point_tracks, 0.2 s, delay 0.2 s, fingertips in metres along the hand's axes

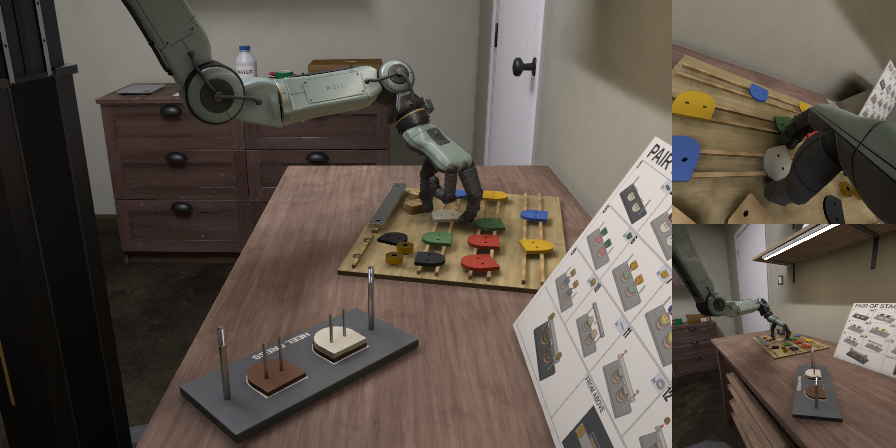R 212 -29 1251, 2 94 35, 71 23 -67, 69, tips 20 12 149, 31 100 150, 9 100 150, -13 49 79. Base. Camera 452, -2 -94 -35
0: (448.6, 146.5, 1.209)
1: (427.5, 203.1, 1.280)
2: (465.9, 213.1, 1.221)
3 thumb: (0.020, 0.012, 0.149)
4 index: (0.031, 0.100, 0.150)
5 middle: (0.009, 0.100, 0.150)
6 ring: (-0.013, 0.049, 0.079)
base: (0.000, 0.000, 0.000)

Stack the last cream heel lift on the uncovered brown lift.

0: (448.4, 149.2, 1.211)
1: (428.3, 205.8, 1.281)
2: (465.0, 215.4, 1.224)
3 thumb: (0.020, 0.015, 0.149)
4 index: (0.031, 0.097, 0.150)
5 middle: (0.009, 0.096, 0.150)
6 ring: (-0.013, 0.048, 0.079)
